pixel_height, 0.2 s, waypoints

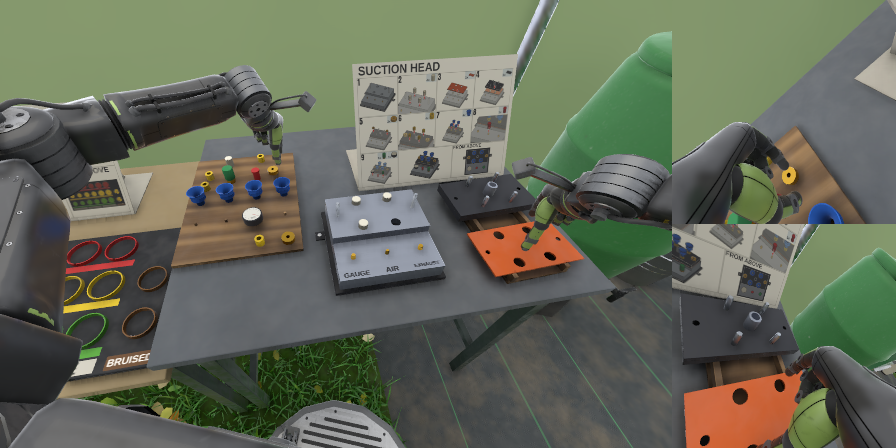R 392 422 358, -1 100 2, 53 -1 85, 59, tips 15 -4 124, 15 98 125, 6 44 74, -10 40 66, -21 39 60. L -144 404 582, 0 100 -1, 6 -1 -100, 16, tips 15 -25 124, 15 -68 125, 7 -44 74, -10 -40 66, -21 -39 60. Base. Head 10 49. Camera 506, 0 76 66, 100 0 0

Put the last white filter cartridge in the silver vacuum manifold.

R530226084t500500500i500500500m500500500r500501500l501500500 L261150096501490501499t501500500i500501500m500500500r500500499l500500500 B500500500
